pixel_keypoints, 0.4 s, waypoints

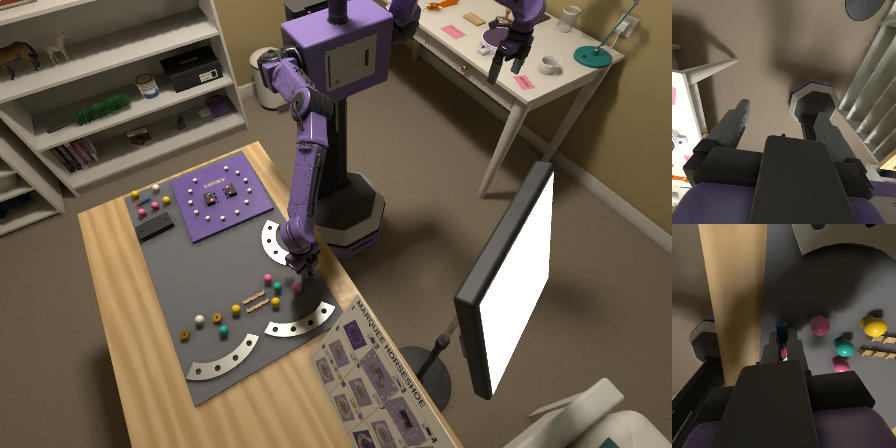R -89 141 1137, 4 56 82, -64 65 -41, 13. L 545 -485 1223, 3 56 83, -86 44 -27, 94. Base. Camera 1060, -3 -56 -83

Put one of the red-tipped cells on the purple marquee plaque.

R446500488455532486449537492 L679223500653285500678267500 B500500500
